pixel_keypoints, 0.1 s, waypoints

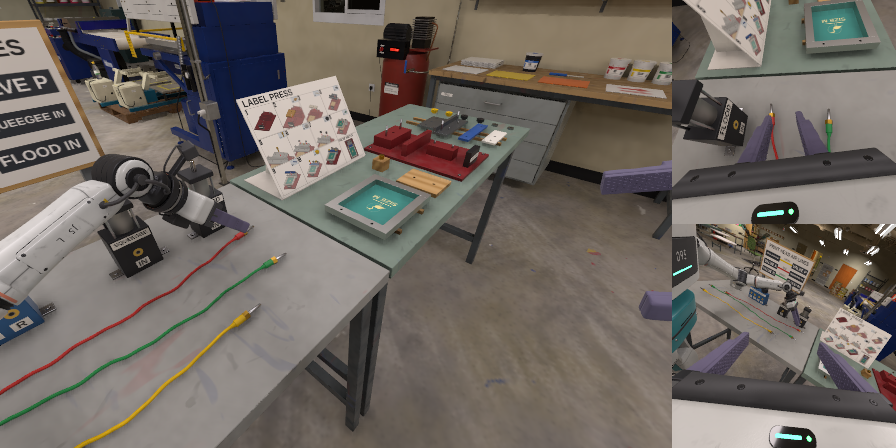R 263 9 265, -87 4 49, 30 -74 60, 128. L -230 -3 689, 34 26 90, 85 33 -41, 44. Base. Camera 490, 0 -80 -60

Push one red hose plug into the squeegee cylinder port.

R925507500828628501777432500 L350484521403501521383489519 B500500500
